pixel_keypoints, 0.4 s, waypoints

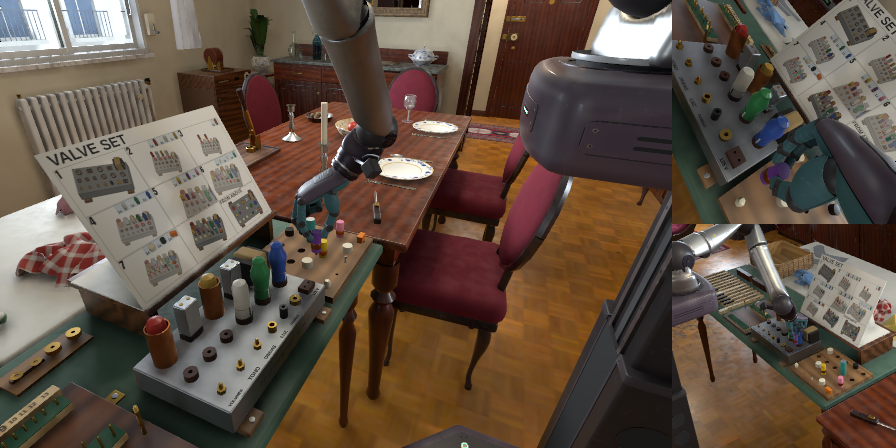R -39 18 765, -2 87 49, -99 4 -11, 13, tips 15 33 124, 24 60 125, 7 61 125, -10 41 57, -22 41 52. Base. Camera 558, 2 -87 -49

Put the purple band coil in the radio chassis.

R434437353445530364434530366t500511497i499495499m499492497r499501499l500501499
